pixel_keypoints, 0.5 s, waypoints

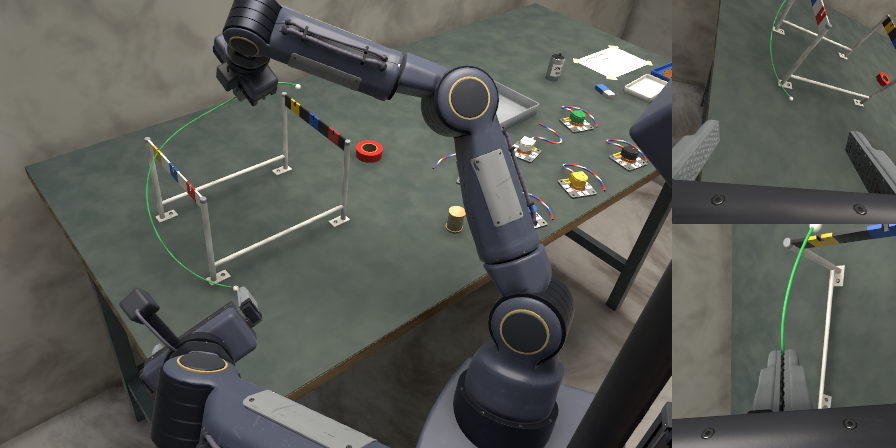R -163 -228 1062, -22 21 95, 59 81 -5, 1. L -159 122 741, -18 -14 97, 82 -56 7, 110. Camera 778, 4 -75 -66

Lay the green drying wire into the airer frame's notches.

R470239562451282553459300552 L364702500412604500322697500
